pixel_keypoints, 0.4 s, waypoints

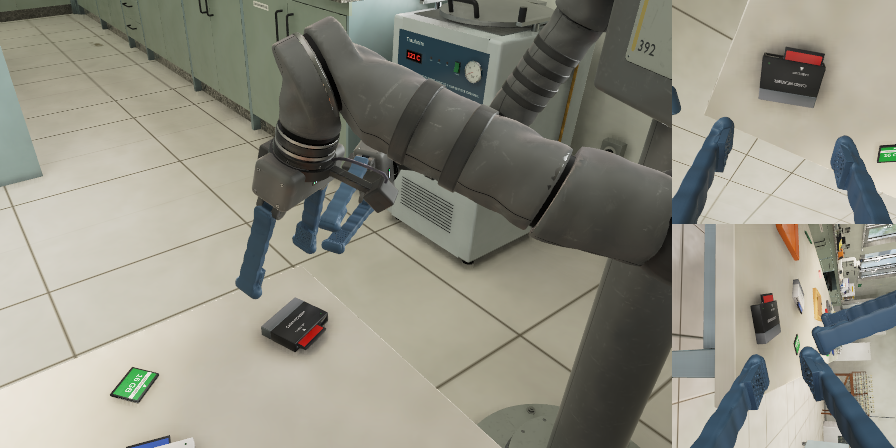R -4 12 771, -46 68 -57, -13 -68 -72, 30. L -69 44 661, -22 73 65, -56 45 -69, 90. Camera 492, -1 -84 -54

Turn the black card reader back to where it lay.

done
